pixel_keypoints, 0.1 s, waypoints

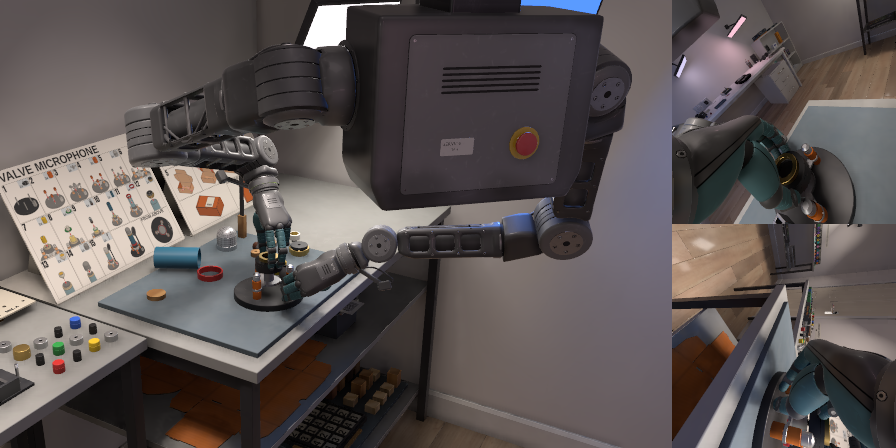R -93 149 1530, -60 37 71, -68 23 -70, 3, tips 14 34 125, 16 60 126, 6 44 74, -10 40 66. L -141 71 1552, -2 95 33, -46 -30 84, 53, tips 14 -12 124, 24 -80 125, 7 -80 126, -11 -43 56. Base. Camera 738, 3 -93 -37

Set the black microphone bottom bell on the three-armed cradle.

R488584503462609506450617501t509495501i499513502m500500500r500500500 L431469498414545488450552512t501503500i499495500m500496500r501501506 B500500500
